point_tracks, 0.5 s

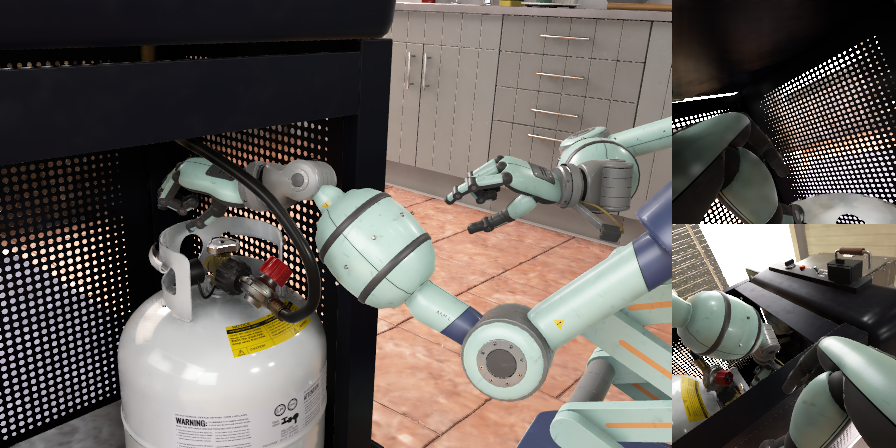R 187 -17 952, -82 46 34, -57 -58 -58, 36, tips 15 12 124, 15 81 125, 6 44 74, -10 40 66. L -224 -15 938, -59 58 56, 77 62 16, 20, tips 15 -23 124, 16 -71 125, 6 -44 74, -10 -40 66. Camera 922, 3 -95 -32
0: (540.4, 170.7, 0.912)
1: (472.5, 222.5, 0.969)
2: (455.0, 199.7, 0.936)
3: (0.015, 0.012, 0.124)
4: (0.015, 0.081, 0.125)
5: (0.006, 0.044, 0.074)
6: (-0.010, 0.040, 0.066)
10: (219.0, 159.0, 0.870)
11: (189.1, 220.9, 0.941)
12: (166.6, 203.5, 0.934)
13: (0.015, -0.023, 0.124)
14: (0.016, -0.071, 0.125)
15: (0.006, -0.044, 0.074)
16: (-0.010, -0.040, 0.066)

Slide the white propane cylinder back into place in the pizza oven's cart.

0: (540.5, 170.7, 0.912)
1: (472.7, 222.5, 0.968)
2: (455.1, 199.7, 0.936)
4: (0.015, 0.082, 0.125)
10: (208.4, 159.4, 0.901)
11: (184.0, 227.1, 0.962)
12: (161.4, 211.3, 0.960)
13: (0.015, -0.022, 0.124)
14: (0.015, -0.071, 0.125)
15: (0.006, -0.044, 0.075)
16: (-0.010, -0.040, 0.067)
